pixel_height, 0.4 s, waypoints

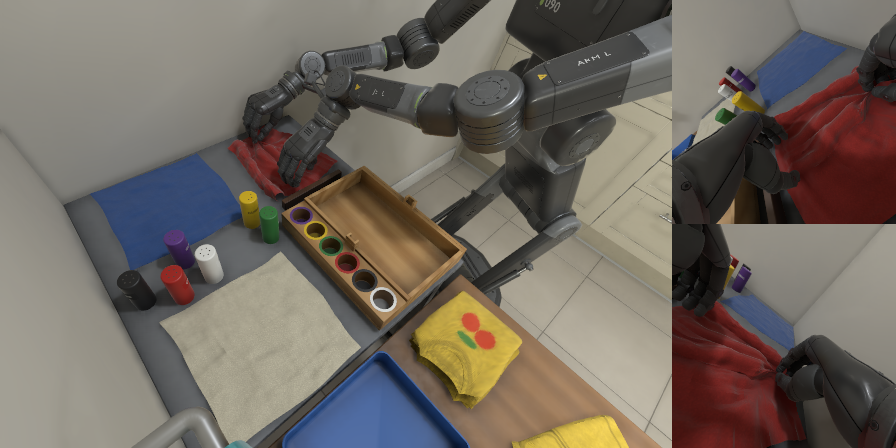R -155 582 738, -32 91 -28, -69 -42 -59, 0, tips 18 47 121, 21 60 126, 3 53 124, -13 50 122, -27 52 109. L -42 576 615, -3 100 2, 78 2 63, 51, tips 15 -14 124, 21 -80 125, 4 -80 126, -13 -81 122, -27 -83 109. Base. Camera 608, 6 78 62, 100 -8 0

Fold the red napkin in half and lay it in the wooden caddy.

R258136026t502523487i499479491m501494497r500500500l500500500 L298172025500500500501t500500500i500500500m500501500r500501500l500501500 B500500500
